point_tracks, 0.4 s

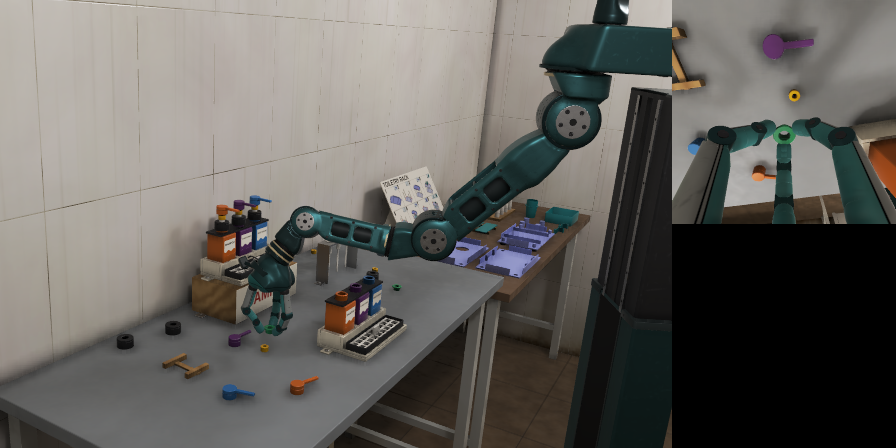R -142 220 1473, -6 96 28, 95 -3 31, 23, tips 0 -20 152, 17 10 152, -16 9 153. Base. Camera 702, 6 -96 -28
0: (271.0, 272.8, 1.439)
1: (259.3, 325.8, 1.466)
2: (278.6, 324.3, 1.479)
3: (0.000, -0.020, 0.152)
4: (0.017, 0.010, 0.152)
5: (-0.016, 0.009, 0.153)
base: (0.000, 0.000, 0.000)

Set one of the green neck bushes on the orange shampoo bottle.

0: (307.4, 244.5, 1.466)
1: (298.6, 296.6, 1.496)
2: (310.9, 296.3, 1.503)
3: (0.000, -0.017, 0.151)
4: (0.013, 0.006, 0.150)
5: (-0.013, 0.007, 0.151)
